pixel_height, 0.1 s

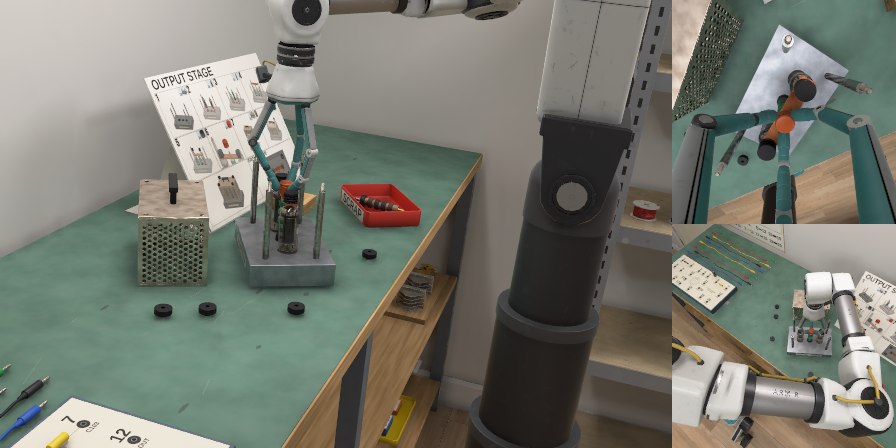R -45 420 1257, 0 100 0, 97 0 22, 18, tips 0 -15 198, 14 8 198, -13 7 199. Base. Camera 560, 3 36 93, 100 -9 0

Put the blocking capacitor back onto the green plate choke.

R285184141500499500486t500500500i499499500m501499500 B500500500
